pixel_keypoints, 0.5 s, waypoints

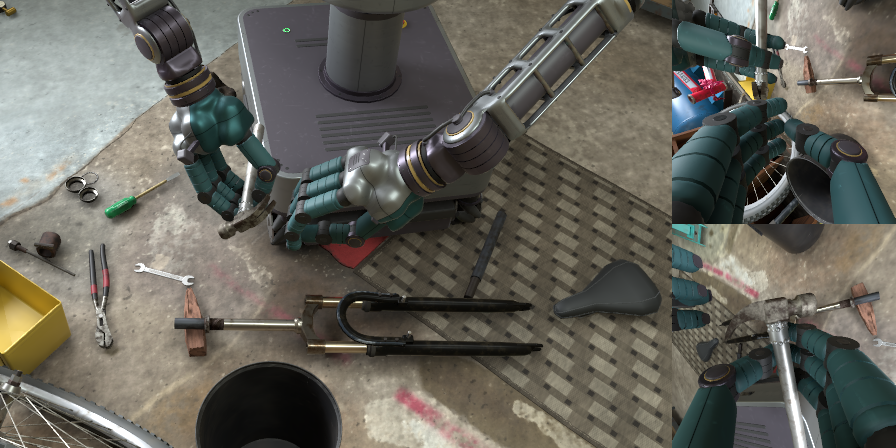R -160 -40 1394, 37 79 49, -90 16 41, 0, tips 0 -14 230, 37 1 233, 0 9 234, -37 -1 232. L -53 5 1278, -75 37 55, 66 53 53, 0, tips 0 15 232, 37 -8 234, 0 -10 235, -37 -8 234. Camera 1402, 7 -64 -76

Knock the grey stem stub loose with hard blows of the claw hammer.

R390385499423463497412467499t500512495i500493496m500489496r500499499 L518464503470508503462499503t500498499i500500500m500503499r500500500
